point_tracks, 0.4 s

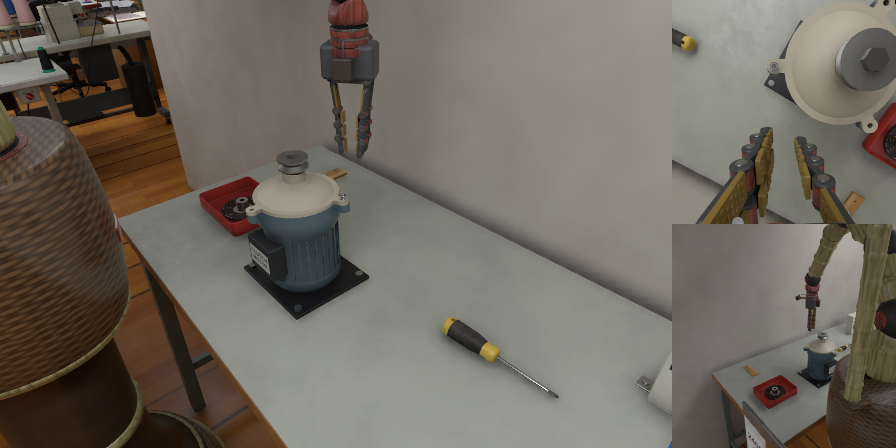R 30 -152 876, 4 84 55, -95 -14 28, 24. Base. Camera 623, -5 -83 -55
0: (349.5, 76.7, 0.810)
1: (362.7, 142.6, 0.869)
2: (340.0, 140.6, 0.882)
base: (0.000, 0.000, 0.000)

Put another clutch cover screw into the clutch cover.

0: (347.7, 77.8, 0.910)
1: (359.1, 133.9, 0.982)
2: (339.5, 137.9, 0.969)
